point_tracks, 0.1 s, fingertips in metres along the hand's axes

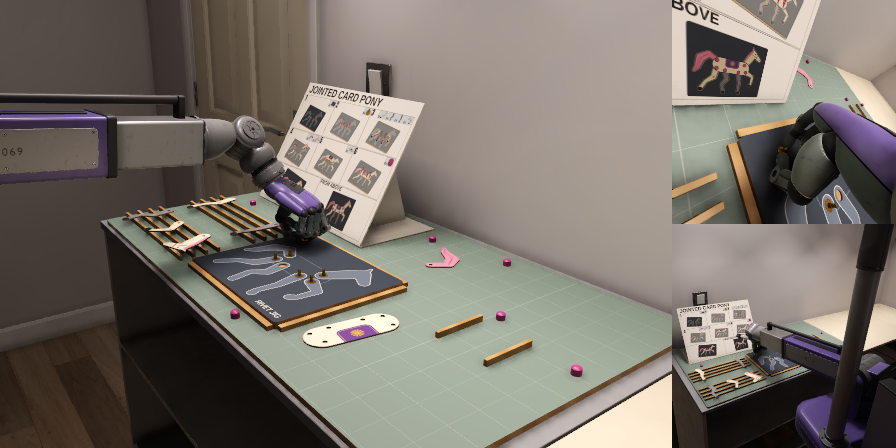R -61 37 1212, 0 94 33, 95 9 -28, 0, tips 18 36 104, 19 58 104, 7 32 76, -8 29 69, -17 30 60. Base. Camera 452, 0 -94 -33
0: (302.0, 181.9, 1.173)
1: (298.4, 241.8, 1.215)
2: (308.2, 242.9, 1.209)
3 thumb: (0.018, 0.036, 0.104)
4 index: (0.019, 0.058, 0.104)
5 middle: (0.007, 0.032, 0.076)
6 ring: (-0.008, 0.029, 0.069)
7 little: (-0.017, 0.030, 0.060)
base: (0.000, 0.000, 0.000)

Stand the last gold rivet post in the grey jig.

0: (299.8, 172.4, 1.157)
1: (296.2, 233.5, 1.199)
2: (306.2, 234.5, 1.193)
3 thumb: (0.019, 0.039, 0.102)
4 index: (0.020, 0.054, 0.101)
5 middle: (0.007, 0.032, 0.074)
6 ring: (-0.008, 0.029, 0.066)
7 little: (-0.017, 0.030, 0.059)
